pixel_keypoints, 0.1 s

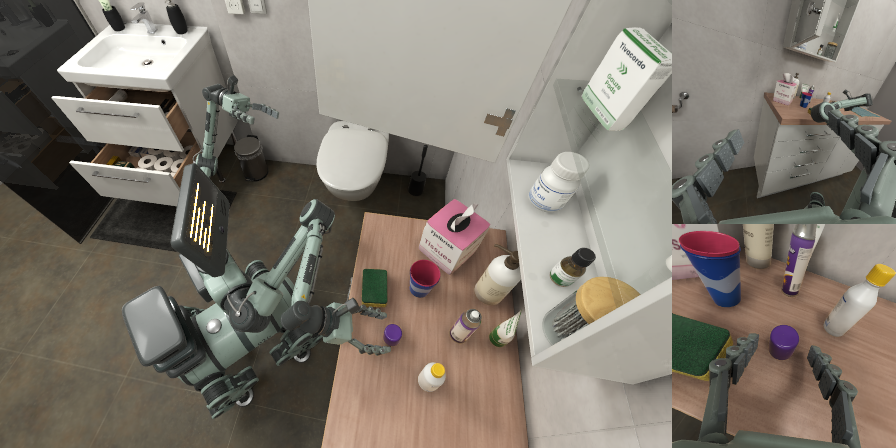R 116 276 861, 84 29 46, 2 82 -57, 74. L -235 -357 1139, 83 47 -29, -49 39 -78, 116. Camera 1860, -4 -57 -82

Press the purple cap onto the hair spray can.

R514650514549635513554689514
